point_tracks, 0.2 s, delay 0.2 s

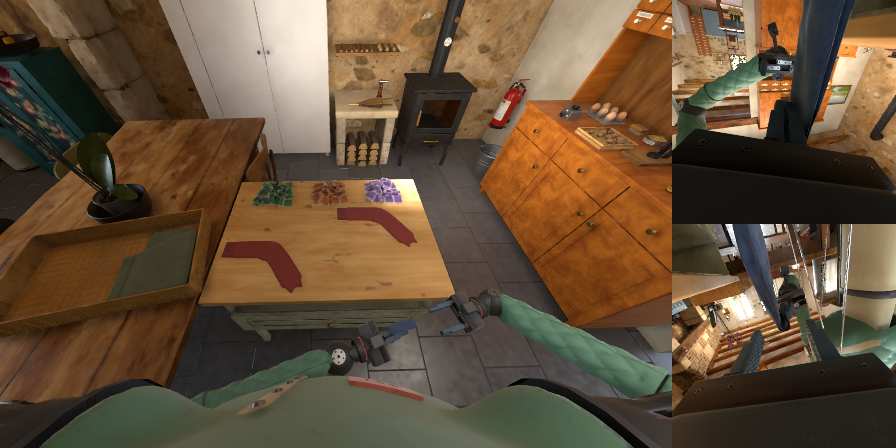R 327 308 733, -96 22 -18, 28 73 -62, 59. L 201 322 694, 94 -27 23, -35 -80 49, 4. Base. Head 0 50. Camera 1610, 0 -64 -77
0: (469.7, 308.8, 0.755)
1: (430.8, 307.5, 0.758)
2: (444.8, 332.3, 0.709)
10: (365.5, 345.1, 0.667)
11: (399.6, 325.6, 0.699)
12: (403.5, 333.6, 0.688)
base: (0.000, 0.000, 0.000)
head: (-0.002, 0.872)

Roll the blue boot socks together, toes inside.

0: (469.7, 308.7, 0.755)
1: (430.8, 307.5, 0.758)
2: (444.7, 332.2, 0.709)
10: (365.4, 344.9, 0.668)
11: (400.8, 326.6, 0.693)
12: (402.3, 332.6, 0.695)
